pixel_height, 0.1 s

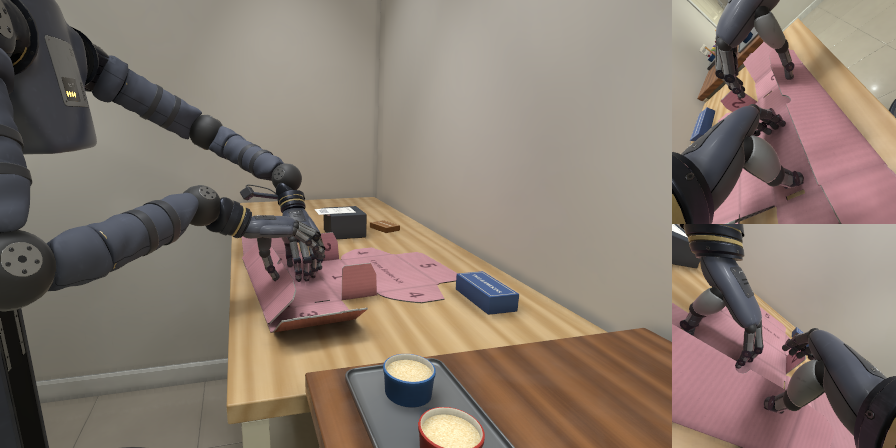R -81 287 818, 39 91 14, 86 -42 30, 81, tips 15 -2 124, 21 94 126, 4 94 125, -12 95 122, -28 96 106. L -94 340 927, 1 100 -1, -35 1 94, 82, tips 15 1 124, 21 -94 125, 4 -98 125, -12 -95 122, -28 -96 107. Base. Camera 357, 0 25 97, 100 0 0

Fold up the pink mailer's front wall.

R294262068500500499491t502508501m500500500r500500500l500500500 L294272006500501501499t499498501i500499500m501500501r500499500l500499500 B500500500
